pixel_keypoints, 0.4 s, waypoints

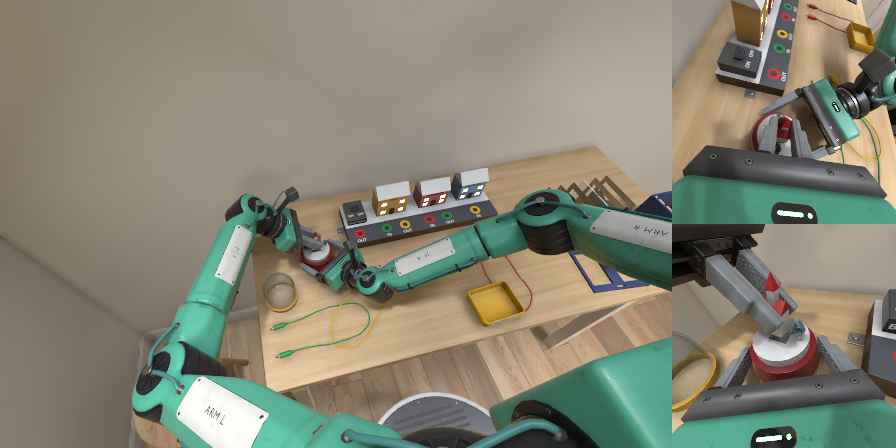R -48 85 926, -67 -27 69, 68 -60 43, 96. L -50 44 880, 72 32 62, 24 72 -65, 19. Base. Camera 817, -1 -59 -81

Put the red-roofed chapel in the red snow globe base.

R512569500468563502495527498 L442505504481533507478520501 B500500500
